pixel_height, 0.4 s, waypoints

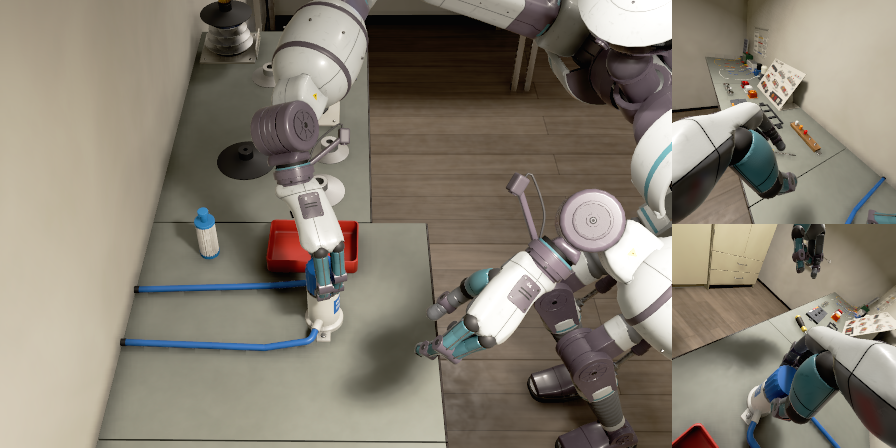R -34 992 890, 0 100 -1, 31 -1 -95, 48, tips 22 23 153, 30 93 154, 6 92 154. L 121 866 670, -66 73 20, 30 1 95, 27, tips 22 -26 153, 22 -91 155, 8 -55 93. Camera 1114, -1 70 71, 100 1 0

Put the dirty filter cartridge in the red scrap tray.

R321271122500434501484t502531493i499480496m500489498 L432329248t500500500i500500500m501500500
